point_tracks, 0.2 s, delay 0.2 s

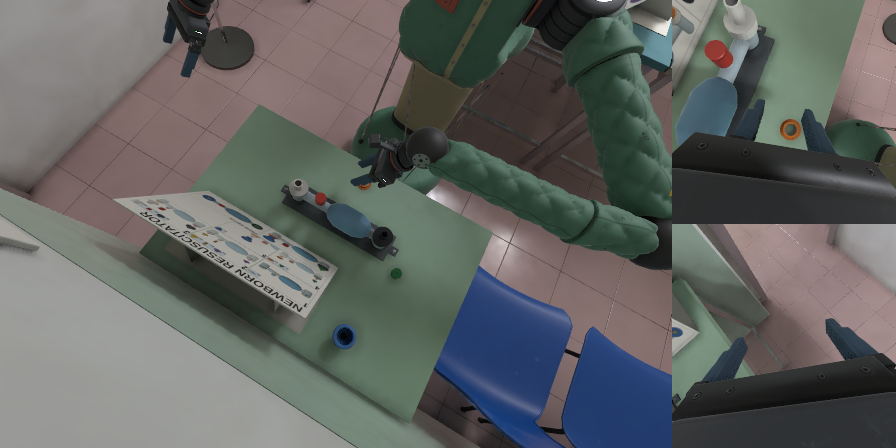R -401 -428 788, -58 51 63, -49 -84 23, 110. L 63 -135 826, -63 13 77, 35 -84 43, 52. Base. Camera 1630, 6 -29 -95
0: (189.9, 8.8, 0.712)
1: (186.1, 72.5, 0.773)
2: (166.5, 35.5, 0.803)
10: (394.0, 158.9, 0.734)
11: (363.1, 161.5, 0.841)
12: (354.4, 182.5, 0.811)
base: (0.000, 0.000, 0.000)

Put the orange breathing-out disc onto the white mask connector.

0: (190.1, 8.9, 0.713)
1: (186.2, 72.6, 0.774)
2: (166.6, 35.6, 0.803)
10: (400.7, 156.1, 0.756)
11: (364.8, 160.8, 0.854)
12: (363.8, 184.4, 0.829)
